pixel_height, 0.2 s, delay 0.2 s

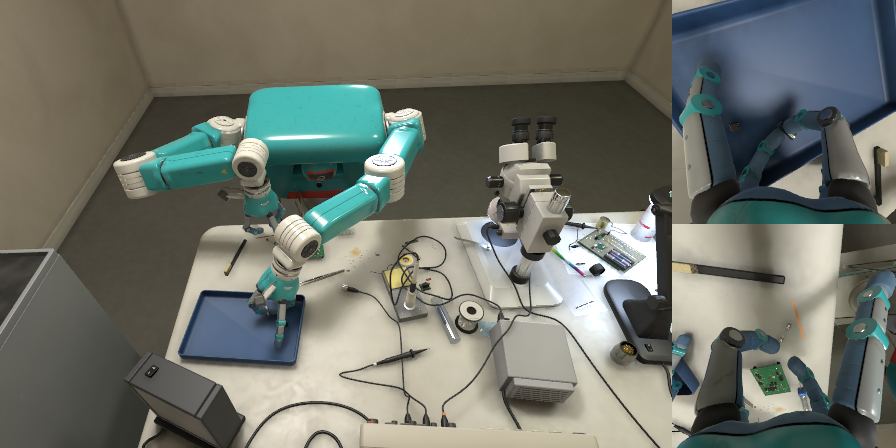R -194 709 699, 1 100 0, 79 -1 61, 17, tips 0 -15 112, 94 0 110, 0 15 111, -92 0 112. L -170 748 478, -38 90 -20, -85 -43 -31, 4, tips 0 9 111, 82 0 118, 0 -9 111, -82 0 119. Camera 760, -2 71 71, 100 3 0

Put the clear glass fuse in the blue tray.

R266228051500500500499t500500500i503500498m500500500r496500496 L268305038500500500517t500508500i509500494m500492500r491500494
